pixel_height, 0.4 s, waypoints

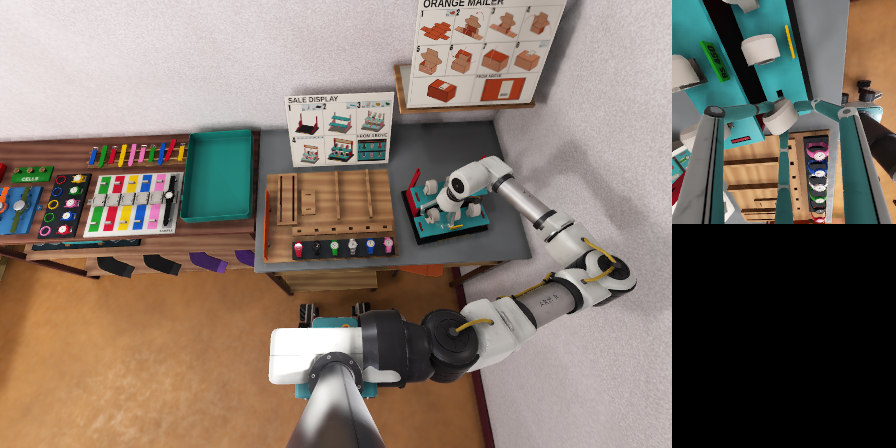R 351 1030 425, -2 100 4, -57 2 -82, 34, tips 0 -24 199, 20 11 199, -21 12 199. Base. Camera 1156, -1 93 36, 100 1 0

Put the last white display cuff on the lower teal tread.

R436216110501526501485t500510497i487493496m513491496 B500500500
